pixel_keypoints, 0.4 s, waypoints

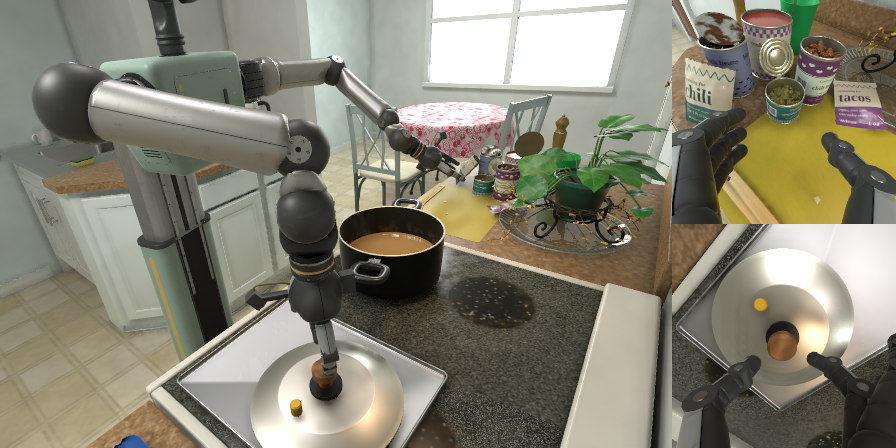R -21 194 590, 7 89 45, -27 -42 87, 50, tips 0 -34 145, 23 102 129, 0 33 147, -23 101 131. L 415 -178 1324, 87 43 25, 3 45 -89, 82, tips 0 51 145, 23 -49 147, 0 -49 147, -23 -49 147. Base. Camera 550, -6 -89 -45

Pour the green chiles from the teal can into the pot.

R478591500492712496480662503t500500500m500500500r500502498 L606408510640440506629423512t500500500i500499500m500499500r500499500 B500500500
